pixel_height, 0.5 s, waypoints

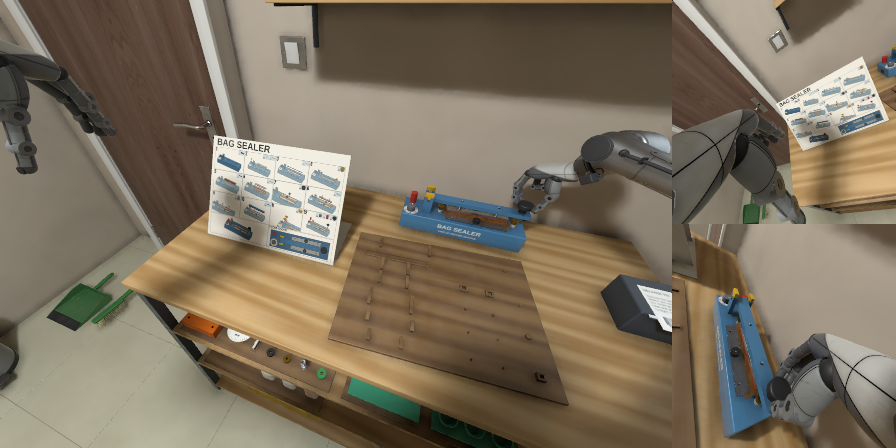R 526 426 590, 0 100 5, -42 -5 91, 30, tips 14 25 134, 26 72 135, 7 71 135, -11 47 60. L -373 153 357, 0 100 0, -6 0 -100, 104, tips 9 10 133, 25 -112 135, 6 -113 135, -11 -113 131. Base. Camera 567, 0 65 76, 100 0 0

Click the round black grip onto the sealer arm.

R523207127500499500485t501529491i498487496m499488495r500499500 L071142414 B500500500
